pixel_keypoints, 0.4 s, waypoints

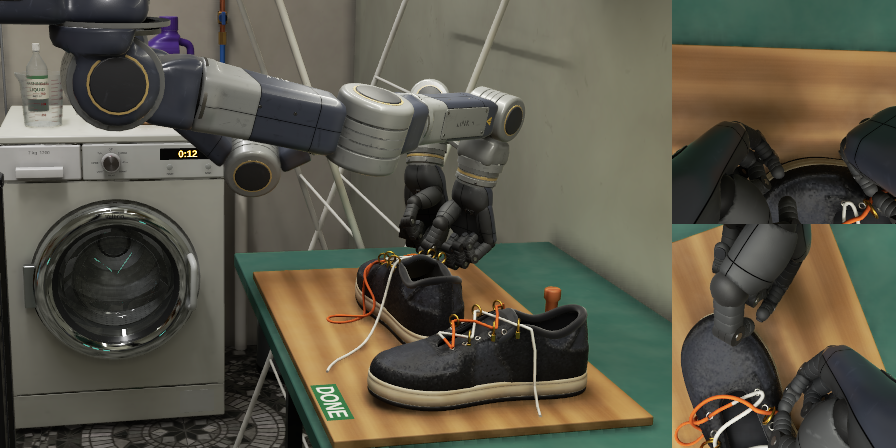R 135 61 1516, -60 77 -23, 43 55 72, 0, tips 18 38 107, 19 51 108, 7 44 65, -10 42 58, -22 42 52. L 119 36 1602, -44 72 -54, -43 -70 -57, 9, tips 17 -30 106, 18 -64 108, 6 -43 74, -10 -40 66, -21 -39 60. Base. Camera 526, 3 -97 -25

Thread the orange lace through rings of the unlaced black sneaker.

R639466500590555500595566500t500508496i501493495m500501498r500501499l500500500 L607451499573525500580542498t500500500i500500500m500500500r500500500l500500500 B500500500
